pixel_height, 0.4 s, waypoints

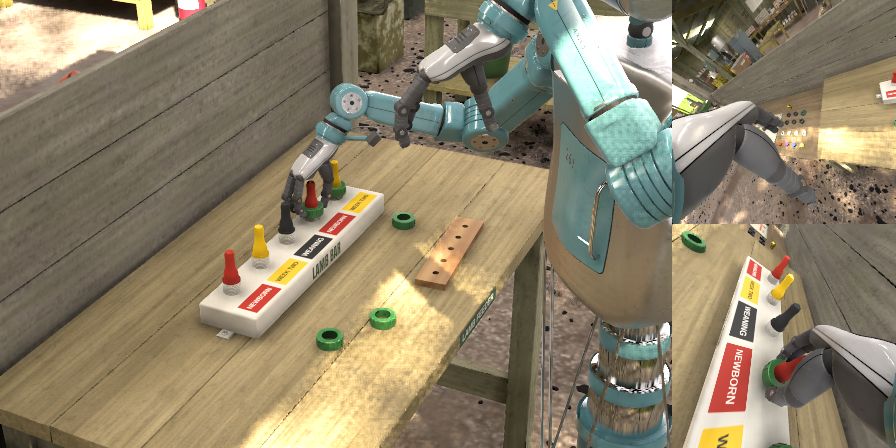R -73 1014 1907, 1 100 1, -83 1 -55, 39, tips 14 20 124, 24 74 125, 7 74 125. L 127 557 1248, 0 100 0, 97 0 24, 96, tips 15 12 123, 21 -106 124, 4 -106 125. Base. Camera 1087, -1 48 87, 100 2 0

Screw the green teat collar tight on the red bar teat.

R310205073500604501485t502522495i499490498m500490497 L446127530500500500500 B501500500
